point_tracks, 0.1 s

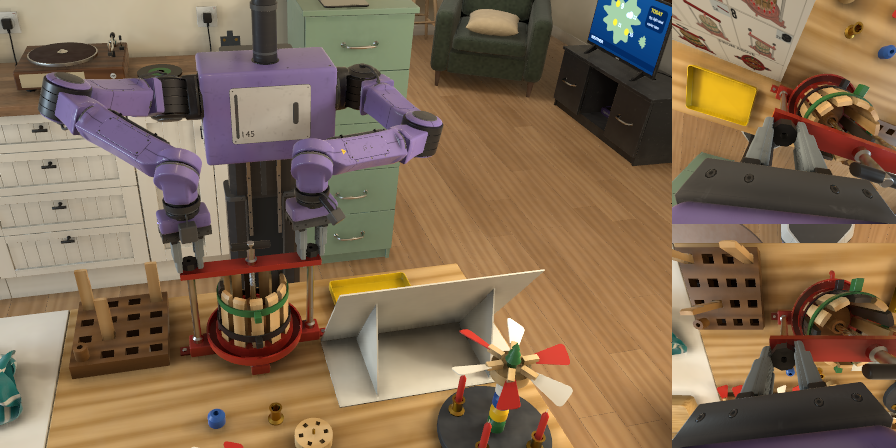R -297 78 1256, -4 83 55, 92 -20 35, 30. L -53 54 1307, -4 83 55, -92 19 -35, 30. Base. Camera 1019, 3 -83 -56
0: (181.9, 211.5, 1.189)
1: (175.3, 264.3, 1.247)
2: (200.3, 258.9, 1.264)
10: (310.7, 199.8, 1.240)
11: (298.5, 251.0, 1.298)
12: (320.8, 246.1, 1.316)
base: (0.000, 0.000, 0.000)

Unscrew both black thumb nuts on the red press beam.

0: (182.2, 211.1, 1.189)
1: (184.7, 263.7, 1.248)
2: (191.8, 258.8, 1.262)
10: (310.4, 199.9, 1.241)
11: (306.9, 250.9, 1.300)
12: (312.4, 246.4, 1.314)
